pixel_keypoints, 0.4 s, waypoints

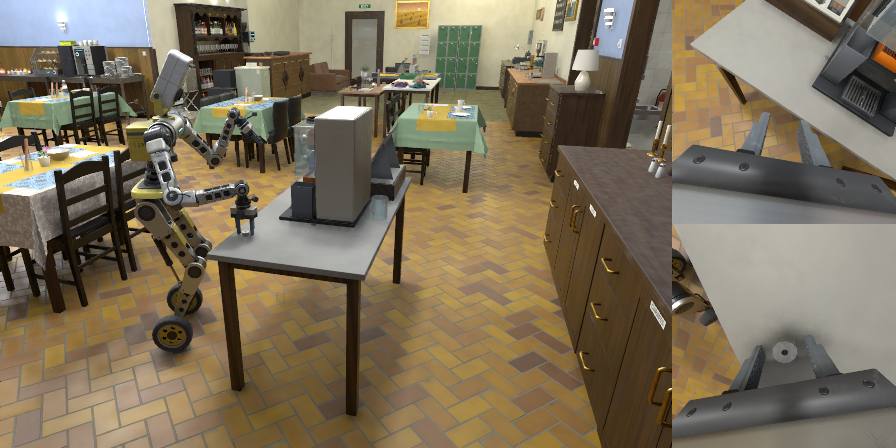R -412 36 2142, 1 93 37, 96 10 -26, 56. L -429 -464 2663, 64 68 35, 11 37 -92, 39. Base. Camera 856, 0 -93 -38

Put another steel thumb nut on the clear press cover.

R407472500405509497413511502 L409353500 B500500500
